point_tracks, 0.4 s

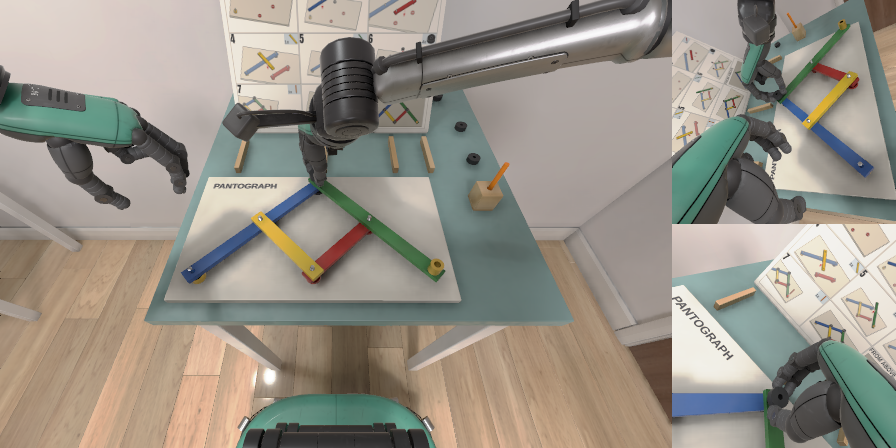R -32 -88 458, -1 57 82, -27 -79 54, 16, tips 15 30 124, 24 62 125, 7 61 125, -10 43 56, -22 42 51. L -235 -42 339, 0 57 82, -87 40 -28, 50, tips 15 -14 124, 24 -80 125, 6 -80 126, -10 -40 66, -21 -39 60. Base. Head 0 40. Camera 386, 0 -57 -82
0: (311.5, 105.5, 0.359)
1: (318.6, 178.7, 0.448)
2: (313.7, 163.9, 0.467)
3: (0.015, 0.030, 0.124)
4: (0.024, 0.062, 0.125)
5: (0.007, 0.061, 0.125)
6: (-0.010, 0.043, 0.056)
7: (-0.022, 0.042, 0.051)
10: (71.0, 98.5, 0.241)
11: (116.8, 199.7, 0.330)
12: (176.7, 179.2, 0.349)
13: (0.015, -0.014, 0.124)
14: (0.024, -0.080, 0.125)
15: (0.006, -0.080, 0.126)
16: (-0.010, -0.040, 0.066)
17: (-0.021, -0.039, 0.060)
base: (0.000, 0.000, 0.000)
head: (0.001, 0.705)

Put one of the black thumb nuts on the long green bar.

0: (310.5, 106.2, 0.359)
1: (311.9, 174.9, 0.454)
2: (319.5, 167.5, 0.464)
3: (0.018, 0.051, 0.117)
4: (0.022, 0.051, 0.121)
5: (0.006, 0.052, 0.121)
6: (-0.010, 0.042, 0.056)
7: (-0.021, 0.041, 0.051)
10: (70.2, 97.5, 0.240)
11: (116.5, 199.1, 0.329)
12: (176.3, 178.5, 0.349)
17: (-0.021, -0.039, 0.059)
